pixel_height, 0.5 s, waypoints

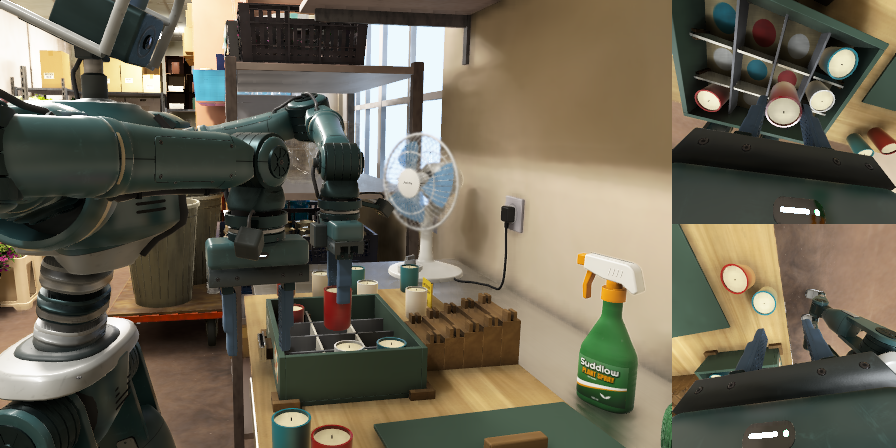R -88 243 631, 0 100 0, -96 0 -28, 50. L 6 260 896, -1 100 0, 27 0 -96, 45. Base. Camera 407, 0 16 99, 100 -1 0

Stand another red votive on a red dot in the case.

R258340164500500500500 L340299134500500500493 B500500500
